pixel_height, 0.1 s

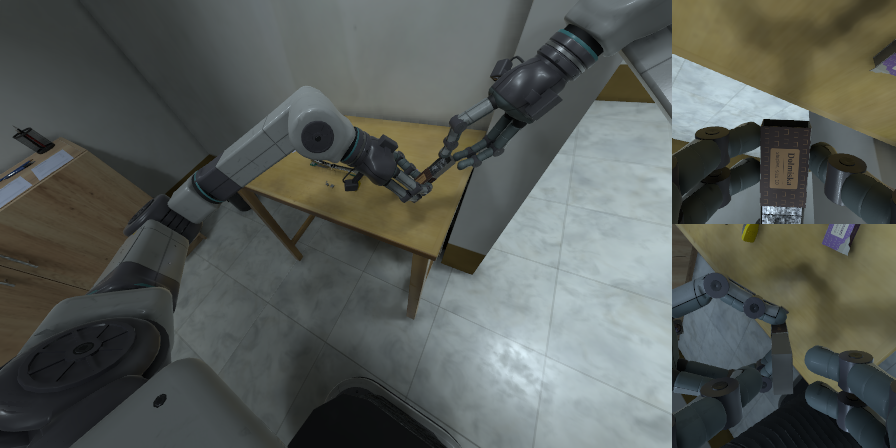R 149 297 327, -65 76 -4, 75 65 11, 24, tips 0 -21 146, 12 20 147, -12 20 147. L 87 350 325, 69 72 7, -7 -2 100, 24, tips 0 21 146, 12 -20 146, -12 -20 146. Camera 450, -19 80 57, 97 23 0

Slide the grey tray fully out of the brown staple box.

R467145167500500500504t500498500i500503500m500503500 L417181100500500500485t500495499i500505499m500503499
